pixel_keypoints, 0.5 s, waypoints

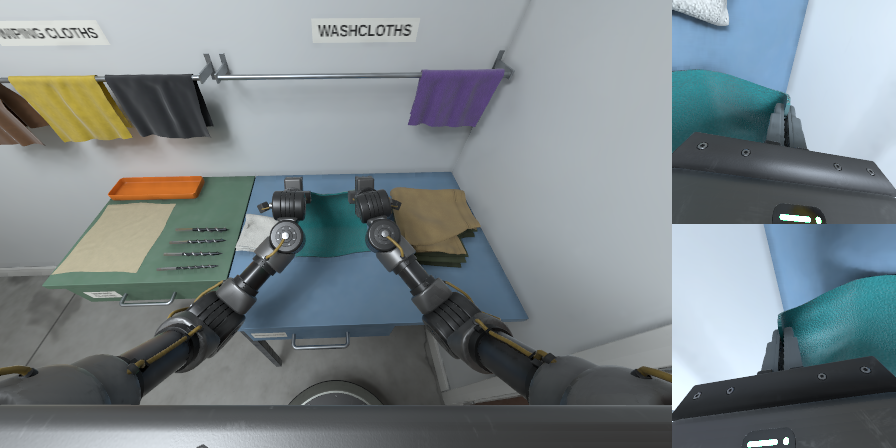R 73 -109 786, -8 -32 94, 3 95 32, 4. L -121 -103 780, -5 -29 96, -2 -96 -29, 3. Base. Head 0 50. Camera 1487, 0 -64 -77

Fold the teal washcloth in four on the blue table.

R529468509521452512521467512 L458470508462460512463466507
